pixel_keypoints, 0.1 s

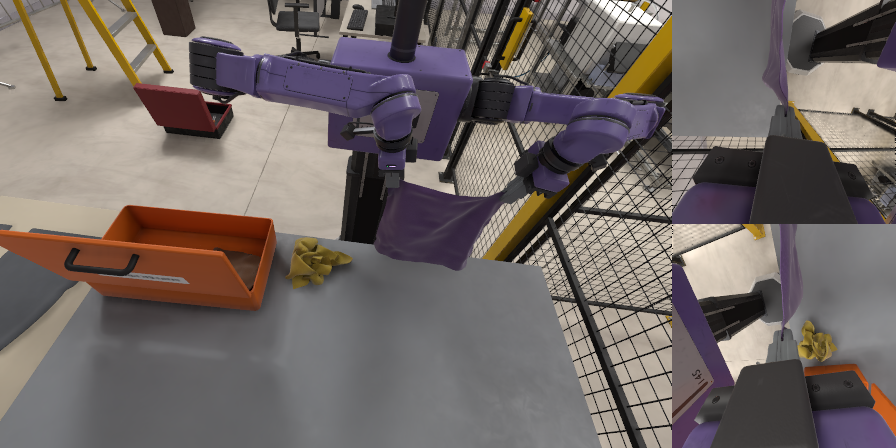R 126 -97 686, 16 49 86, -15 87 -47, 2. L 376 -61 671, -19 45 87, 15 -87 47, 2. Base. Camera 1657, 4 -62 -78

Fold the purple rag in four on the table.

R555377499556430497555439502 L714406500670453497671462502 B500500500
